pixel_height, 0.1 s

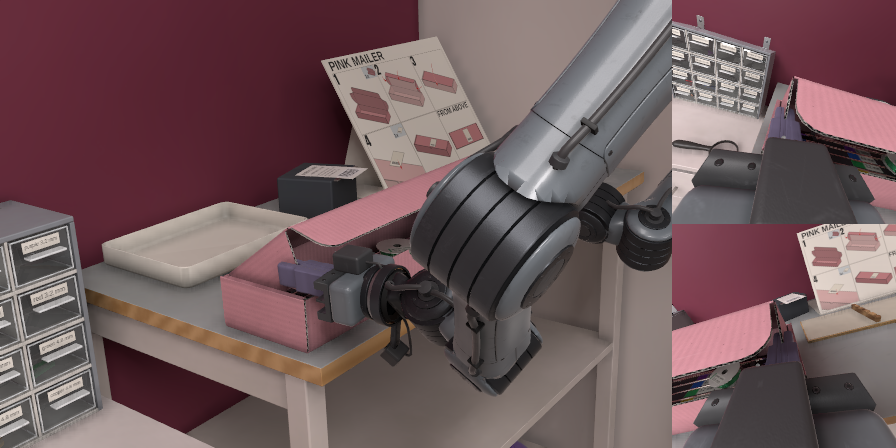R 193 370 1283, -73 0 69, 68 8 73, 2. L -73 370 964, -80 0 60, 59 -8 80, 2. Base. Camera 464, -2 31 95, 100 5 0

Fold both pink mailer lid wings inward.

R471191092499500500498 L291272093500500499514 B500500500
